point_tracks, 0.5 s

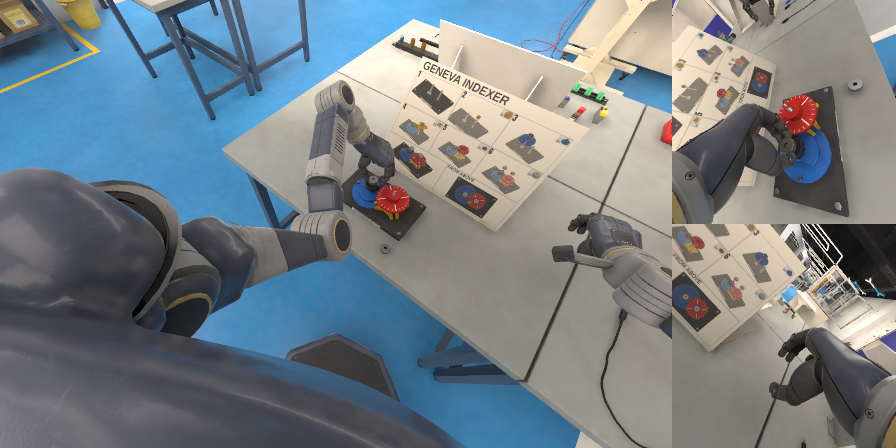R 518 38 583, 23 23 95, 39 -91 13, 43, tips 15 18 124, 24 76 125, 6 76 125, -10 40 66, -22 39 60. L 103 -124 738, -1 50 87, -97 -21 11, 20, tips 15 -29 124, 23 -64 125, 6 -64 125, -10 -43 56, -22 -42 51. Camera 661, 0 -50 -87
0: (615.2, 228.6, 0.470)
1: (569.4, 254.0, 0.579)
2: (577.2, 227.2, 0.588)
3: (0.015, 0.018, 0.124)
4: (0.024, 0.076, 0.125)
5: (0.006, 0.076, 0.125)
6: (-0.010, 0.040, 0.066)
7: (-0.022, 0.039, 0.060)
10: (379.1, 145.0, 0.634)
11: (365.4, 176.4, 0.740)
12: (379.9, 179.2, 0.735)
13: (0.015, -0.029, 0.124)
14: (0.023, -0.064, 0.125)
15: (0.006, -0.064, 0.125)
16: (-0.010, -0.043, 0.056)
17: (-0.022, -0.042, 0.051)

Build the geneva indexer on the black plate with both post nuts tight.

0: (615.3, 228.8, 0.470)
1: (569.5, 254.2, 0.579)
2: (577.2, 227.4, 0.588)
3: (0.016, 0.019, 0.124)
7: (-0.021, 0.039, 0.060)
10: (378.9, 144.6, 0.634)
11: (369.4, 175.1, 0.742)
12: (376.2, 180.3, 0.733)
13: (0.015, -0.041, 0.121)
14: (0.022, -0.059, 0.123)
15: (0.006, -0.058, 0.123)
